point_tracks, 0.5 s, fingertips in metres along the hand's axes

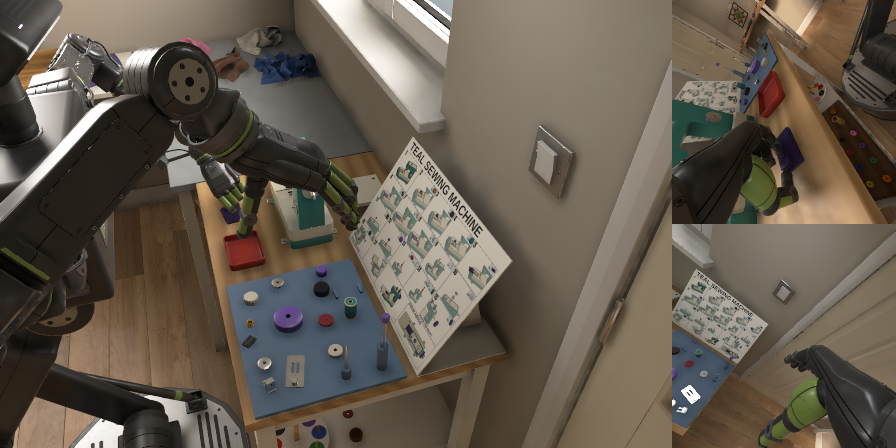R -48 -6 659, 1 77 64, 96 -20 22, 96, tips 15 -12 123, 21 106 124, 4 106 125, -13 107 122, -28 104 102. L -273 -46 1493, 32 62 72, -44 -58 69, 12, tips 18 -28 106, 17 -66 107, 6 -44 75, -10 -40 66, -21 -39 60. Base. Camera 930, -1 -77 -64
0: (286.9, 127.8, 0.581)
1: (244.3, 228.1, 0.646)
2: (341.4, 208.4, 0.671)
3 thumb: (0.015, -0.012, 0.123)
4 index: (0.021, 0.106, 0.124)
5 middle: (0.004, 0.106, 0.125)
6 ring: (-0.013, 0.107, 0.122)
7 little: (-0.028, 0.104, 0.102)
10: (209.8, 174.6, 1.407)
11: (229.5, 202.3, 1.504)
12: (233.4, 209.1, 1.482)
13 thumb: (0.018, -0.028, 0.106)
14 index: (0.017, -0.066, 0.107)
15 middle: (0.006, -0.044, 0.075)
16 ring: (-0.010, -0.040, 0.066)
17 little: (-0.021, -0.039, 0.060)
base: (0.000, 0.000, 0.000)

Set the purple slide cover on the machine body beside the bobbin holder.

0: (286.9, 128.0, 0.581)
1: (244.2, 228.2, 0.646)
2: (341.3, 208.6, 0.671)
10: (209.9, 176.5, 1.409)
11: (230.0, 204.5, 1.505)
12: (233.1, 210.1, 1.487)
13 thumb: (0.017, -0.033, 0.106)
14 index: (0.018, -0.062, 0.108)
